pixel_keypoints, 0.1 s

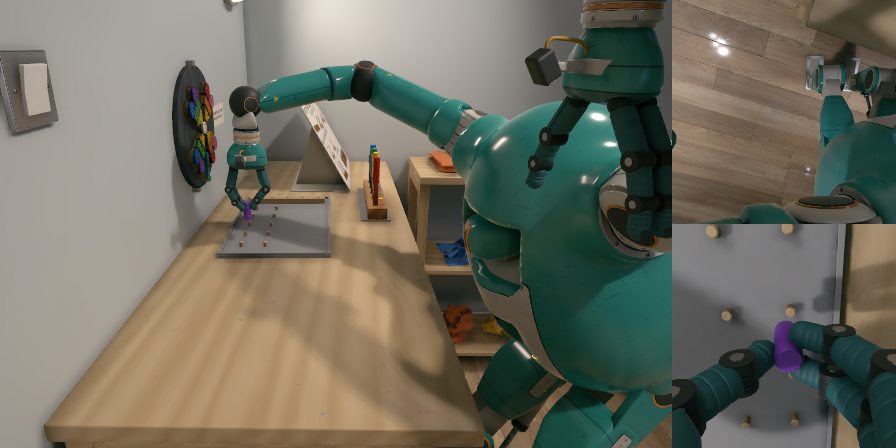R -209 -49 1132, -4 93 36, -100 -3 -3, 6, tips 0 -12 145, 12 11 146, -12 10 147. L 237 -28 452, 0 94 35, -25 -34 91, 126, tips 0 75 145, 12 -74 147, -12 -74 147. Base. Camera 441, 0 -94 -35

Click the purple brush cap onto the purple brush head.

R421369509426443509418443509t500512495i500492497m500491496 L773256500 B500500500
